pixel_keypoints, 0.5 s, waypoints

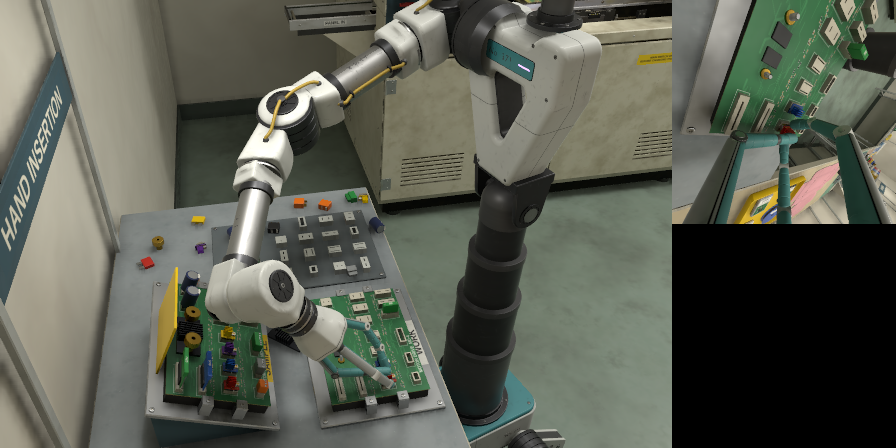R 77 258 1044, 62 56 55, 77 -56 -31, 21, tips 0 16 189, 15 8 200, -15 9 201. Base. Camera 892, -1 -79 -61

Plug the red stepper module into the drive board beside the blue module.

R502681502540733500551723505t500488505i499500501m501500501 B500500500
